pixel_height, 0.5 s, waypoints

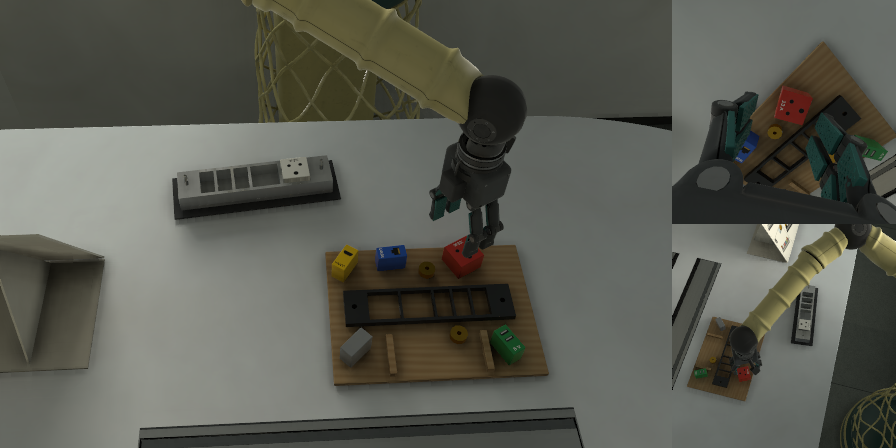R 209 870 671, 0 100 -2, 52 -1 -85, 69. Base. Camera 969, 2 79 61, 100 -2 0

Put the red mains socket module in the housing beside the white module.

R469233086501499500500
